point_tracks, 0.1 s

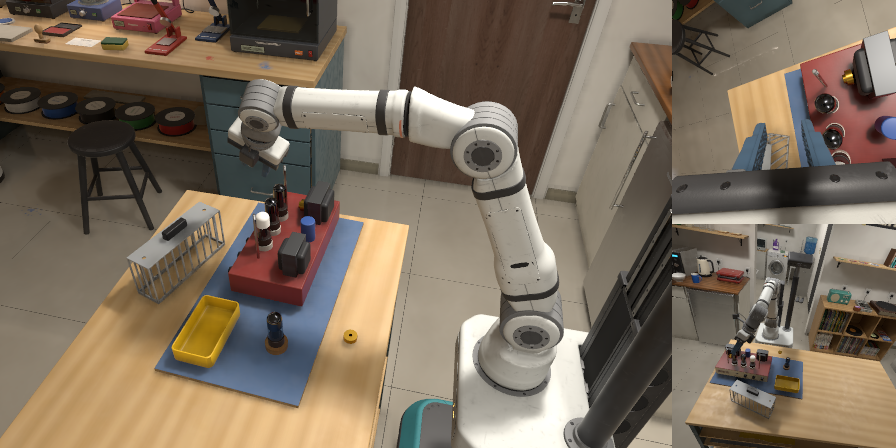R -168 -124 1088, -19 35 92, 86 51 -1, 38. Base. Camera 1698, 2 -76 -65
0: (258.2, 135.3, 0.978)
1: (243.2, 157.0, 1.089)
2: (267.0, 171.0, 1.088)
base: (0.000, 0.000, 0.000)

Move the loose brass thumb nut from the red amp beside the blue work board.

0: (266.6, 125.0, 0.983)
1: (255.1, 149.0, 1.096)
2: (276.2, 165.1, 1.088)
